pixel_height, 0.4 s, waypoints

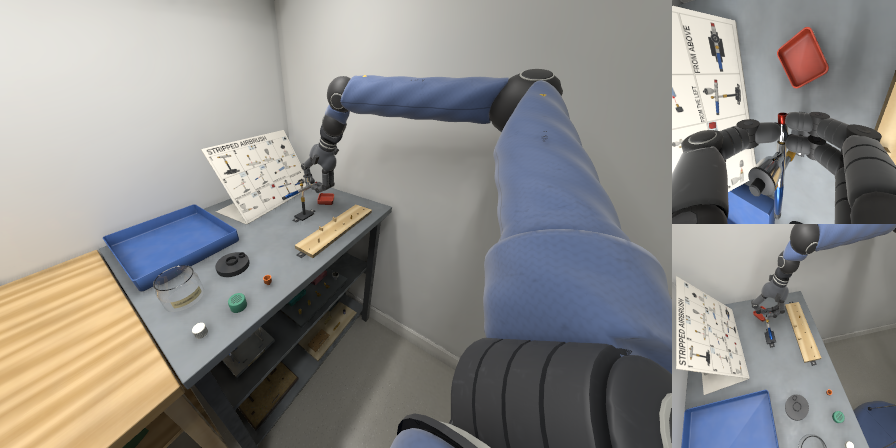R -90 357 842, -32 91 25, 72 41 -56, 5, tips 0 -15 157, 15 11 159, -15 13 159. Base. Camera 466, 0 54 84, 100 0 0

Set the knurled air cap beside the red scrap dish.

R313185110502500503495t500512494i500489495m500487494 B500500500
